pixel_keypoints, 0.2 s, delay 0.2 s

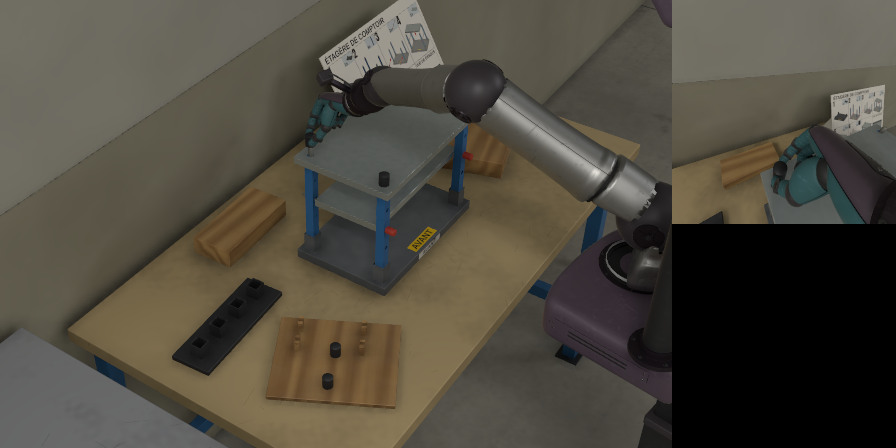R -49 -179 2176, -48 74 46, -22 -61 76, 9, tips 15 30 124, 16 63 125, 6 44 67, -10 42 59, -21 41 54. Base. Camera 1564, 0 -77 -63

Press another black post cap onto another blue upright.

R503306504476380505475373502t500505499i501495499m500500500r500499501l500500500
